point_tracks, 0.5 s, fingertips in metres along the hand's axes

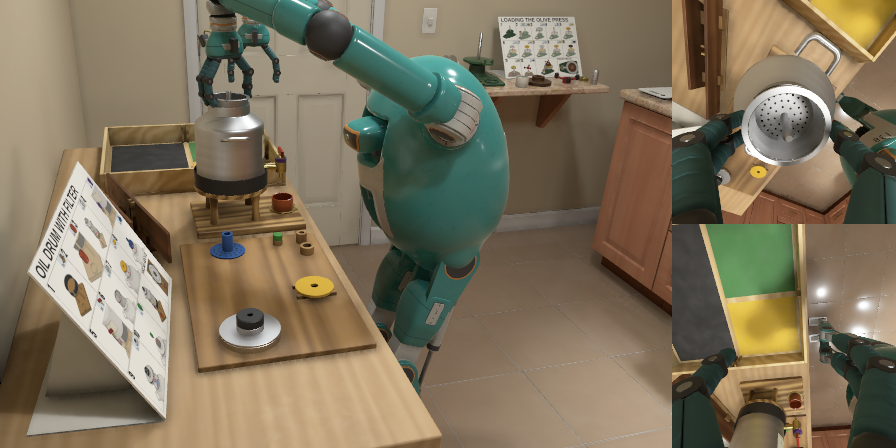R -232 -415 1853, -4 90 43, 97 -6 22, 108, tips 0 -63 145, 12 62 147, -12 62 146. L -247 -291 1496, -1 91 42, 71 -29 64, 87, tips 0 58 145, 12 -46 146, -12 -46 146. Base. Camera 683, 4 -91 -42
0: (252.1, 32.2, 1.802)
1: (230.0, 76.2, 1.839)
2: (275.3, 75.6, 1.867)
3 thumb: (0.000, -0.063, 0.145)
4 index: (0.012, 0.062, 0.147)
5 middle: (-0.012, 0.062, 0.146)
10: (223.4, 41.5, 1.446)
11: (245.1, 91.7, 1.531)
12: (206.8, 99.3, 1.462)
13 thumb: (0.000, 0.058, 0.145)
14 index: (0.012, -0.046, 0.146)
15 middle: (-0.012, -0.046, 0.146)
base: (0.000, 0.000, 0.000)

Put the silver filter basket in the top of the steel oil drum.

0: (252.0, 32.2, 1.801)
1: (229.8, 76.2, 1.839)
2: (275.3, 75.6, 1.867)
4 index: (0.012, 0.063, 0.146)
5 middle: (-0.012, 0.063, 0.146)
10: (223.1, 41.5, 1.446)
11: (247.9, 91.1, 1.536)
12: (203.2, 99.9, 1.456)
13 thumb: (0.000, 0.066, 0.145)
14 index: (0.012, -0.058, 0.146)
15 middle: (-0.012, -0.059, 0.147)
